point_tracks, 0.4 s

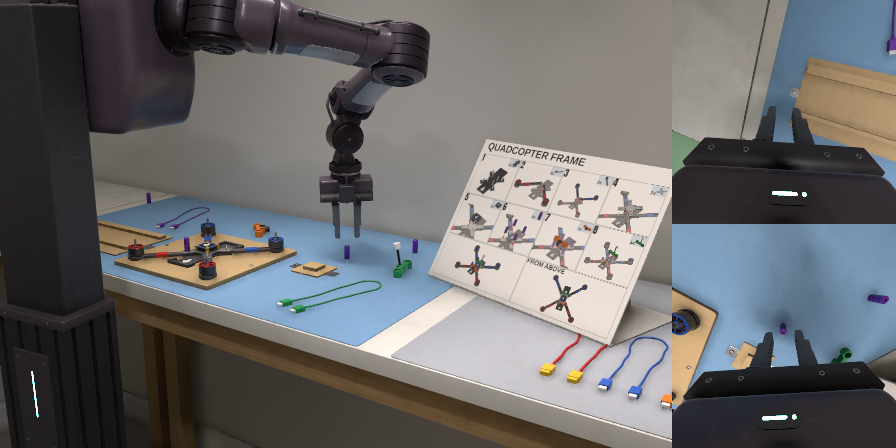R 24 16 1577, 3 95 31, 100 -4 2, 30. L -660 -104 1763, -9 79 60, 88 34 -33, 22. Base. Camera 494, -1 -96 -26
0: (344.7, 176.6, 1.540)
1: (334.5, 231.1, 1.576)
2: (357.9, 230.2, 1.577)
10: (53.7, 136.9, 1.690)
11: (67.6, 182.8, 1.756)
12: (54.3, 177.1, 1.770)
base: (0.000, 0.000, 0.000)

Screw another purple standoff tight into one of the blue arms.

0: (346.4, 175.0, 1.543)
1: (334.7, 230.0, 1.573)
2: (357.9, 229.2, 1.578)
10: (53.5, 136.9, 1.690)
11: (67.5, 182.8, 1.756)
12: (54.2, 177.1, 1.769)
